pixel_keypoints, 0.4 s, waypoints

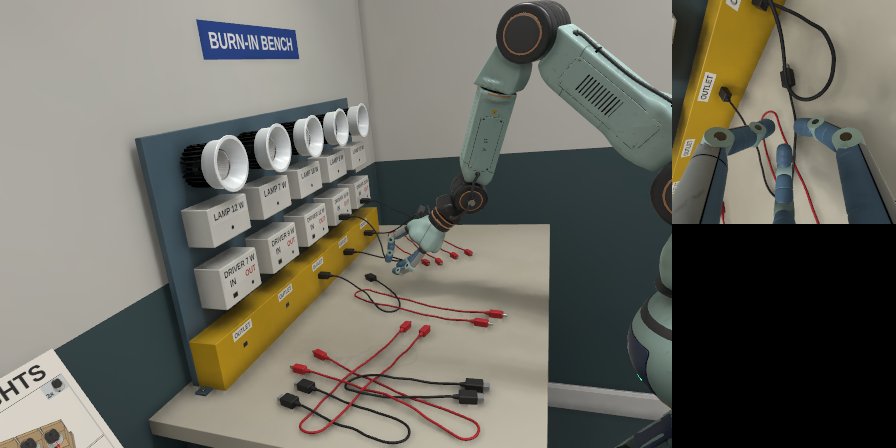R 148 97 1199, -58 66 48, 72 69 -8, 24, tips 0 -20 147, 18 10 147, -17 10 147. Base. Camera 1298, -13 -95 -27

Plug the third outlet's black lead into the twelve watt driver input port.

R588492495549532496566555491t500494500i504502500m495502500
